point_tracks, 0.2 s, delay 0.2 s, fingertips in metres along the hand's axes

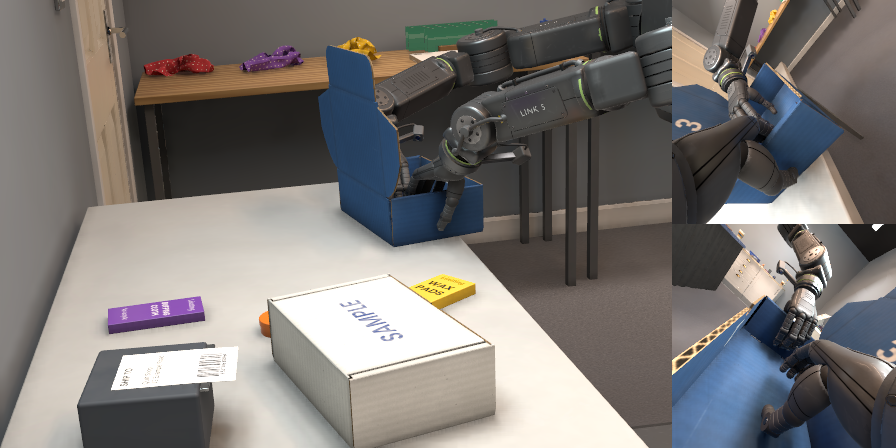R 105 -26 1602, 11 99 -4, 12 -5 -99, 48, tips 16 9 100, 17 70 105, 3 70 105, -10 70 102, -23 72 91. L 154 -4 1495, -15 95 27, 36 31 -88, 21, tips 13 -27 103, 18 -61 105, 4 -61 105, -10 -61 102, -23 -57 92. Base. Camera 1270, -7 -95 -29
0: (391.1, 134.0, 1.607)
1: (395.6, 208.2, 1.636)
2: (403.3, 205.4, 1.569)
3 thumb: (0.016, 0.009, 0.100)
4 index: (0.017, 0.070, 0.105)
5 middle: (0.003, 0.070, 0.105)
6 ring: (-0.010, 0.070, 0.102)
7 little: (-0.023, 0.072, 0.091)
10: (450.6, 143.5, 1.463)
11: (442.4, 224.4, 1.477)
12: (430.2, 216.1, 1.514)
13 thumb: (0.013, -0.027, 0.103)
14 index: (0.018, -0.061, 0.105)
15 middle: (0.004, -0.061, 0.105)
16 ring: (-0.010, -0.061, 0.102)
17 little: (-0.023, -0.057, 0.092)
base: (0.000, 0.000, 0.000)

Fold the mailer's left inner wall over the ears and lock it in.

0: (391.0, 138.7, 1.610)
1: (395.0, 213.1, 1.643)
2: (403.8, 209.6, 1.565)
3 thumb: (0.012, -0.001, 0.101)
4 index: (0.017, 0.069, 0.105)
10: (450.4, 146.0, 1.459)
11: (439.5, 225.7, 1.479)
12: (431.6, 220.5, 1.502)
13 thumb: (0.014, -0.041, 0.098)
14 index: (0.017, -0.048, 0.102)
15 middle: (0.004, -0.055, 0.104)
16 ring: (-0.010, -0.058, 0.101)
17 little: (-0.023, -0.055, 0.092)
